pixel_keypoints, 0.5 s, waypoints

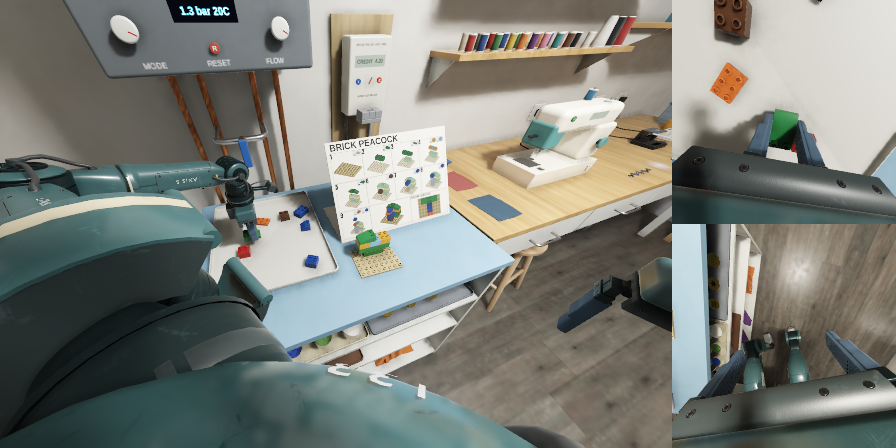R 348 156 263, 0 74 67, 73 46 -51, 110. L -251 26 683, 1 74 67, 36 63 -69, 31. Base. Head 43 42. Camera 1300, 0 -74 -67

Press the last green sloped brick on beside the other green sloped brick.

R892620501 L456440420462497444462490415 B500500500 E499500
